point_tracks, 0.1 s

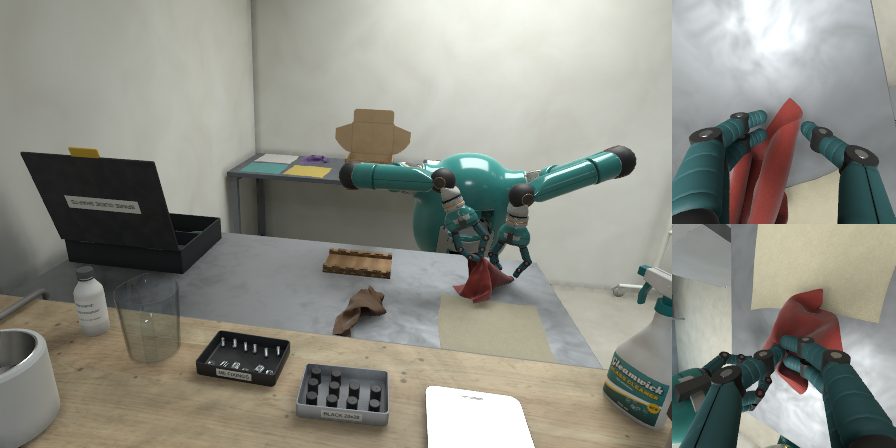R 402 89 1230, 43 90 4, -89 42 18, 0, tips 0 -8 145, 12 5 147, -12 6 145. L 520 139 1311, -4 93 35, 76 25 -60, 37, tips 0 28 146, 12 -26 146, -12 -27 147. Base. Camera 621, 3 -93 -36
0: (458.6, 216.4, 1.226)
1: (479.6, 253.0, 1.228)
2: (472.9, 255.8, 1.232)
3: (0.000, -0.008, 0.145)
4: (0.012, 0.005, 0.147)
5: (-0.012, 0.006, 0.145)
10: (513.5, 232.2, 1.268)
11: (515.8, 271.9, 1.294)
12: (497.1, 265.9, 1.328)
13: (0.000, 0.028, 0.146)
14: (0.012, -0.026, 0.146)
15: (-0.012, -0.027, 0.147)
base: (0.000, 0.000, 0.000)

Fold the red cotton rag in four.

0: (458.5, 216.4, 1.226)
1: (479.5, 253.0, 1.228)
2: (472.8, 255.9, 1.232)
3: (0.000, -0.003, 0.142)
4: (0.012, -0.001, 0.144)
5: (-0.012, 0.004, 0.145)
10: (513.1, 234.7, 1.267)
11: (515.0, 274.7, 1.290)
12: (497.1, 268.0, 1.329)
13: (0.000, 0.027, 0.146)
14: (0.012, -0.027, 0.146)
15: (-0.012, -0.027, 0.146)
